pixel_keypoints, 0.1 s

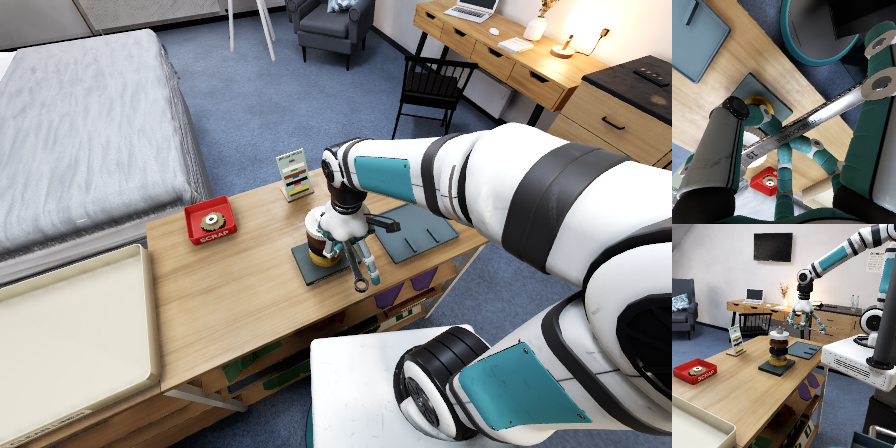R 20 49 669, 0 59 81, -96 22 -16, 15, tips 0 -17 131, 109 -36 131, 8 12 131, -8 12 131, -110 -36 130. Base. Head -5 54. Camera 821, 0 -59 -81

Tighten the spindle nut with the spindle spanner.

R506491515508534511500538514t500514488i501499499m497487491r503487491l500500500 B500500500 E501500
